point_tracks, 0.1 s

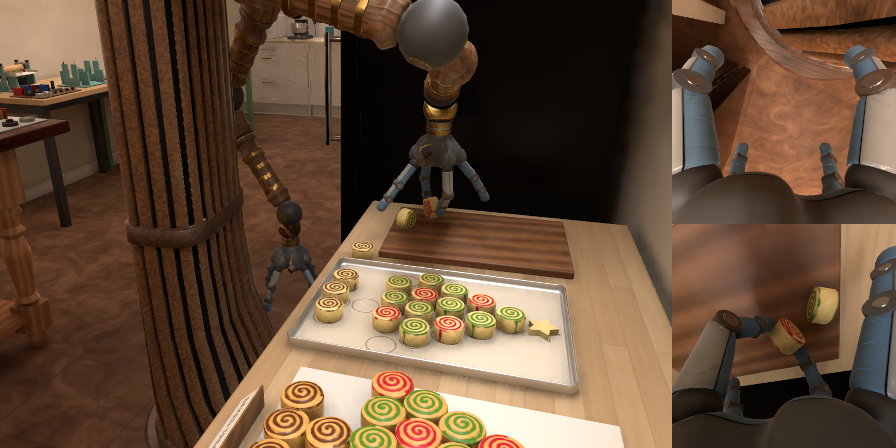R 242 -47 1388, 1 92 38, -24 -37 90, 45, tips 0 -33 179, 137 0 165, 0 32 179, -134 0 167. L -145 229 1870, 0 93 38, -63 29 -72, 195, tips 0 110 179, 110 0 179, 0 -110 179, -110 0 179. Base. Camera 1442, 0 -93 -38
0: (436.4, 156.5, 1.342)
1: (439.0, 208.5, 1.359)
2: (428.4, 199.5, 1.417)
3: (0.000, -0.033, 0.179)
4: (0.137, 0.000, 0.165)
5: (0.000, 0.032, 0.179)
6: (-0.134, 0.000, 0.167)
10: (290.0, 259.5, 1.825)
11: (267.6, 305.0, 1.793)
12: (312.6, 280.4, 1.947)
13: (0.000, 0.110, 0.179)
14: (0.110, 0.000, 0.179)
15: (0.000, -0.110, 0.179)
16: (-0.110, 0.000, 0.179)
base: (0.000, 0.000, 0.000)

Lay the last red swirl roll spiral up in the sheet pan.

0: (435.2, 162.0, 1.297)
1: (439.5, 214.1, 1.323)
2: (424.6, 207.9, 1.362)
3: (0.000, -0.031, 0.178)
4: (0.140, 0.000, 0.164)
5: (0.000, 0.028, 0.178)
6: (-0.135, 0.000, 0.167)
10: (290.0, 259.5, 1.825)
11: (267.6, 305.0, 1.793)
12: (312.6, 280.3, 1.948)
